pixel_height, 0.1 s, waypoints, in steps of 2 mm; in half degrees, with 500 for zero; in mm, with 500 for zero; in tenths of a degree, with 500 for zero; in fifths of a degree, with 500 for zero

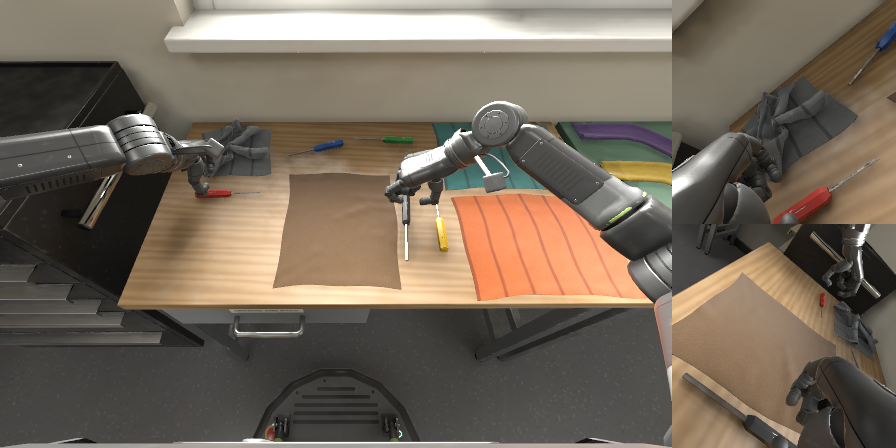R 158 503 391, 0 100 0, -100 0 7, 19, tips 17 23 106, 17 70 108, 6 43 74, -10 40 66, -21 39 60. L -284 502 455, 0 100 0, 3 0 -100, 20, tips 17 -22 106, 17 -70 108, 7 -43 74, -9 -40 66, -21 -39 59. Base. Head 0 52. Camera 1335, 0 83 56, 100 0 0

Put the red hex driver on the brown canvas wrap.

R409205415500501500499t500499500i500499500m500501500r500499500l500499500 L210180416499501500499t500498500i500502500m500500500r500501501l500500501 B500500500 E499500
